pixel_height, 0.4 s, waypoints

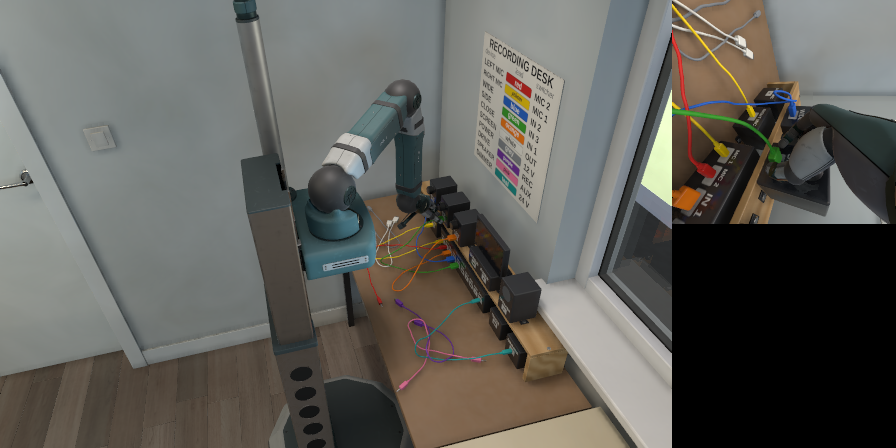R 264 1075 1422, 66 75 6, -6 -2 100, 17, tips 15 24 124, 15 68 126, 7 43 71. Base. Camera 1219, -5 60 80, 100 9 0

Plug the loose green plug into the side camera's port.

R432209169500495500497t500503500i500498500m500500502 B500500500
